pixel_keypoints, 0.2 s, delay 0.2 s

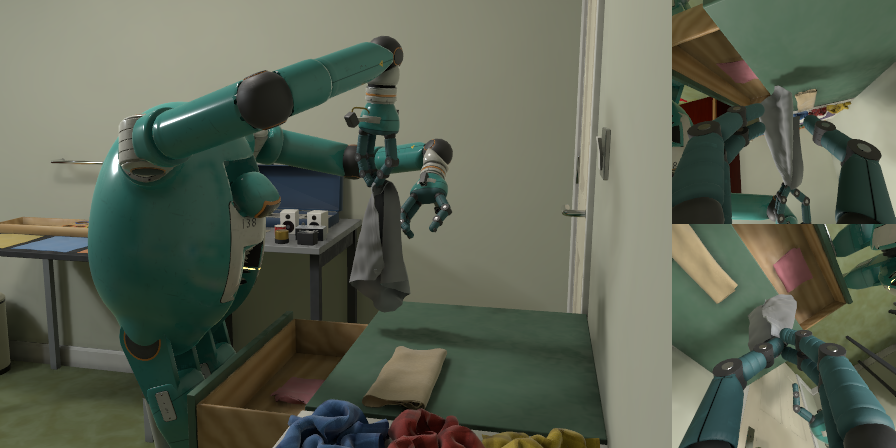R 78 -90 1456, -5 97 25, -67 -22 71, 0, tips 0 -9 146, 12 3 148, -12 4 146. L 190 8 1665, -24 77 -60, 85 -12 -51, 43, tips 0 31 145, 12 -29 147, -12 -29 146. Base. Camera 1299, -1 -98 -17

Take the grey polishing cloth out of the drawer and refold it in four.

R544337507542430502534428499t500514493i500487494m500491496 L594455501597511500572515499t500500500i500500500m500500500 B500500500
